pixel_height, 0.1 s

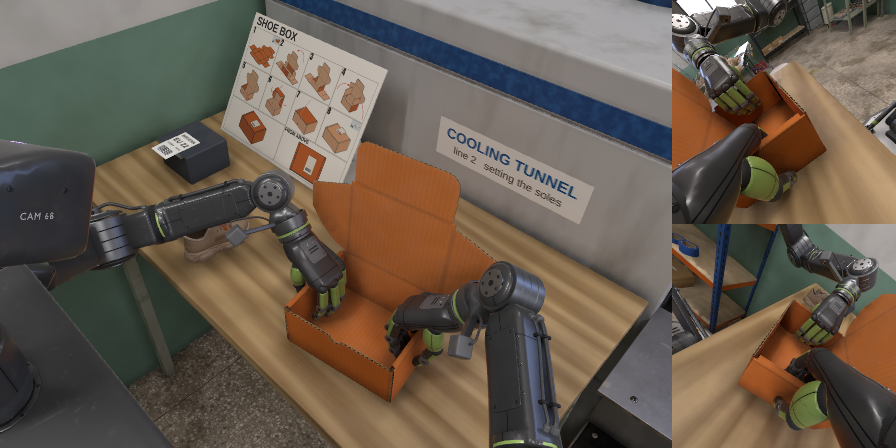R 117 726 490, -6 100 -8, -82 0 57, 13, tips 15 37 122, 21 64 124, 4 65 123, -12 68 121, -28 66 109. L -40 754 605, -3 99 -10, -76 4 65, 3, tips 18 -37 124, 20 -56 125, 4 -55 124, -12 -54 121, -28 -55 109. Base. Camera 770, 0 67 74, 100 0 0

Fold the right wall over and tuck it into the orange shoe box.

R409363028496499507487t502518493i500488497m500495499r500498500l500500500 L312312008499500502497t501474488i500513495m500504498r500501500l500499500 B500500500
